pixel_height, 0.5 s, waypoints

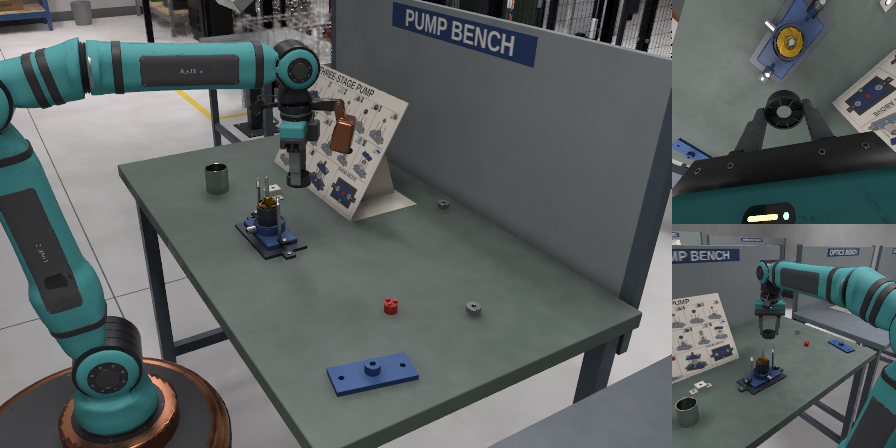R -78 523 1207, 1 100 0, 13 0 99, 50. Camera 694, 0 47 88, 100 0 0

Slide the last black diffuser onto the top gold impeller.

R265162181500506500490
